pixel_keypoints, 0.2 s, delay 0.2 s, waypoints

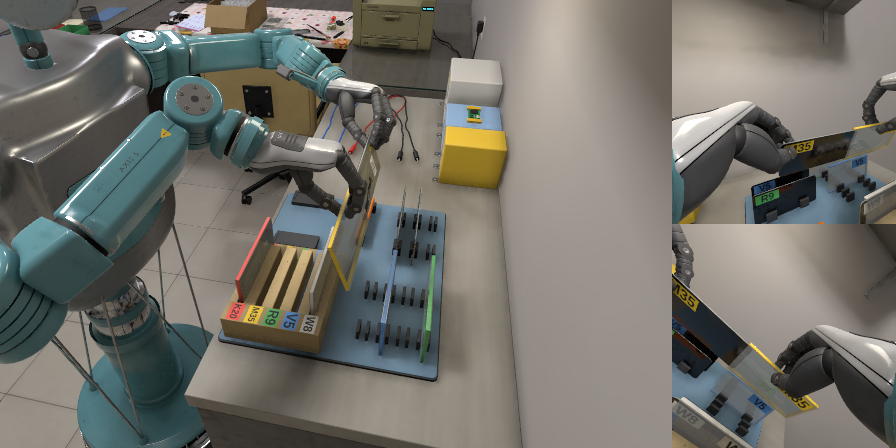R 9 -22 617, 43 74 52, 89 -24 -40, 2, tips 17 40 122, 23 57 124, 5 56 123. L 57 -136 767, 14 97 -20, -86 22 45, 0, tips 18 -42 121, 24 -55 124, 6 -54 122. Base. Camera 586, 0 -76 -65

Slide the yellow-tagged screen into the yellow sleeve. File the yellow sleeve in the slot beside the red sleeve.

R465362500501476498512471501t502517492i499491496m500491495 L520288481525389480536384480t501483492i498508497m500507496 B500500500
